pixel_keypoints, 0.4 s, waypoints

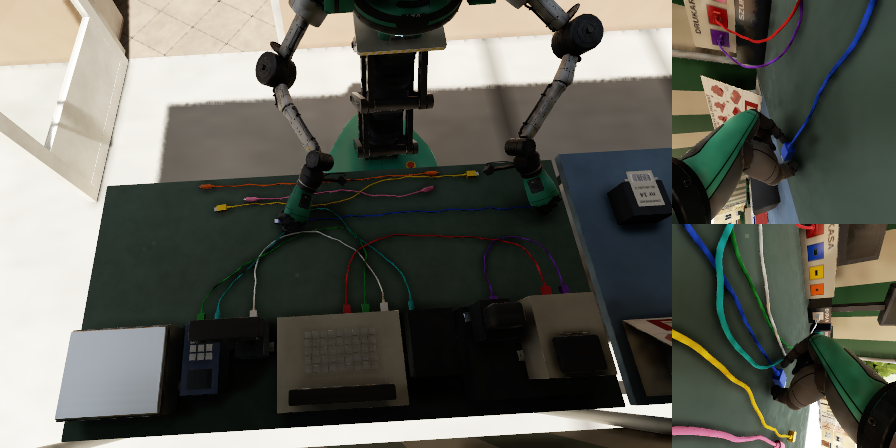R -150 -10 1177, -64 32 70, 6 93 -37, 18, tips 14 24 124, 14 70 126, 7 43 74, -10 41 66, -21 39 60. L 626 -61 1183, 66 25 71, -6 -92 38, 18, tips 14 -24 125, 15 -70 125, 6 -44 74, -10 -40 66, -22 -39 59. Base. Camera 1099, -2 -37 -93

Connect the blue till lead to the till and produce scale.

R474474501450485501450502502t501500500i501498499m500500500r500500499l500500500 L693451501703458503707479501t501499500i500502500m500500500r500500500l501500500 B500500500
